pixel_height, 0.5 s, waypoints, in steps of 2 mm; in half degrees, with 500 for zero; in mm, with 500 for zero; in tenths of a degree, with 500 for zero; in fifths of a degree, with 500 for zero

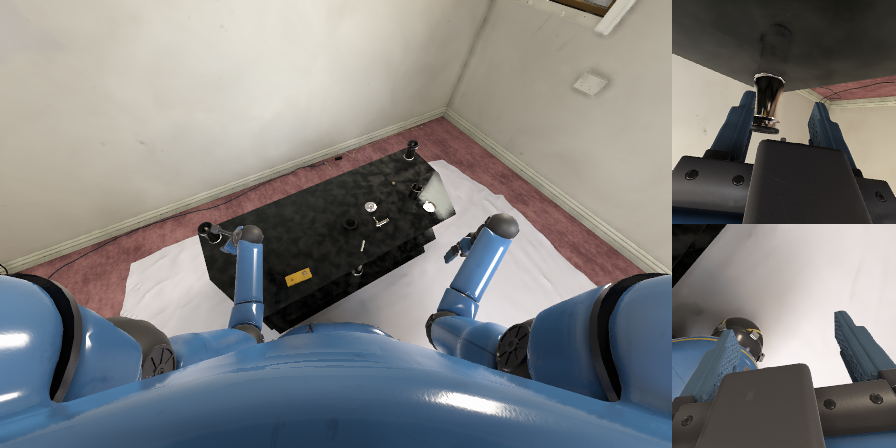R 450 748 312, 0 100 0, 100 0 0, 94. L -424 796 400, -66 70 25, -36 0 -93, 54. Base. Head 0 58. Camera 1318, 0 85 52, 100 0 0

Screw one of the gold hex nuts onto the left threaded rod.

L245254244500500499500 B500500500 E500500
